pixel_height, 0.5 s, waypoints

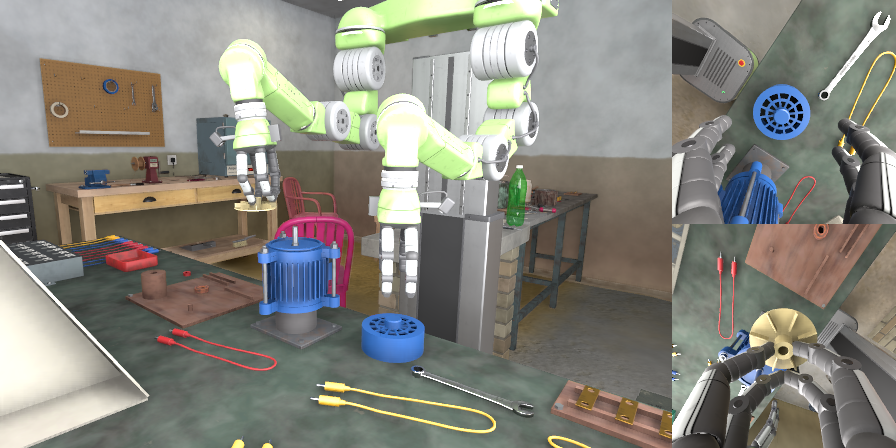R -143 106 858, 13 99 -2, 18 0 98, 13, tips 18 -15 146, 18 15 145, -18 4 144, -18 -4 145. L 104 221 713, -1 100 0, -7 0 -100, 119, tips 18 68 147, 18 -67 147, -18 -67 147, -18 67 147. Base. Camera 356, 0 18 98, 100 -1 0

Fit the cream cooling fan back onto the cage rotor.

R301206239500500499487t500535479i501450459m500456460r500544460 L393309072500484500502t500501500i500499500m500499500r500501500 B500500500
